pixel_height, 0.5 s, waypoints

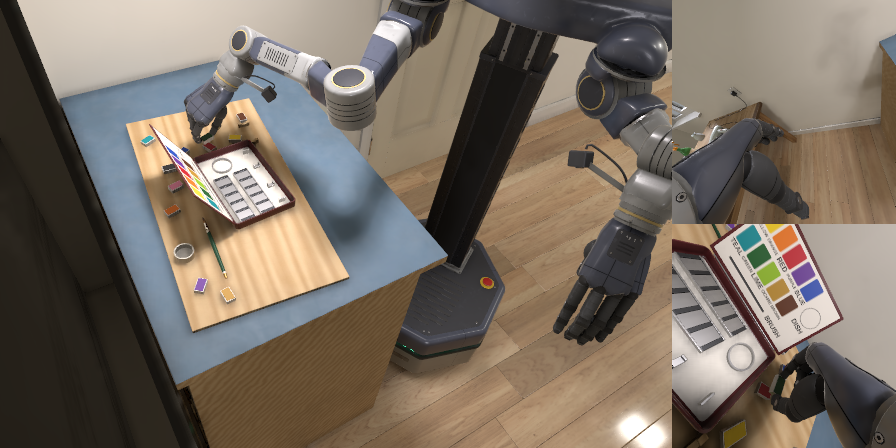R -240 819 941, -19 97 17, -67 0 -75, 13, tips 15 28 124, 15 68 125, 7 44 67, -10 40 59, -21 39 54. L 401 629 408, 0 100 0, 51 0 86, 96, tips 15 12 123, 21 -106 124, 4 -106 125, -13 -107 122, -28 -104 102. Base. Camera 877, 6 76 64, 100 -8 0

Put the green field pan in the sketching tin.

R232157073500521500487t502519494i502481495m500501497r500502497l500502498 L573298247500500500500 B500500500
